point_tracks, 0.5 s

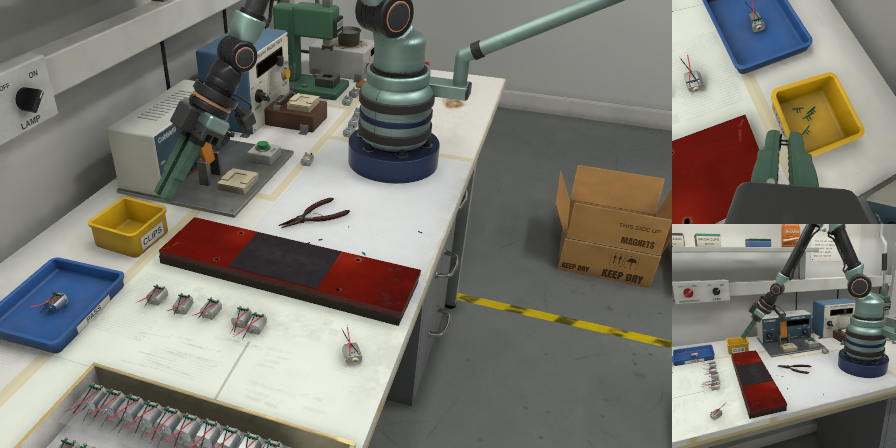R -261 -52 964, -49 86 14, -65 -47 60, 7. Camera 578, 1 -84 -55
0: (200.9, 119.9, 0.947)
1: (169.1, 193.0, 0.956)
2: (160.5, 185.2, 0.972)

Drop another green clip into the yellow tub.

0: (169.8, 148.8, 0.970)
1: (131.9, 216.8, 0.974)
2: (127.7, 209.1, 0.996)
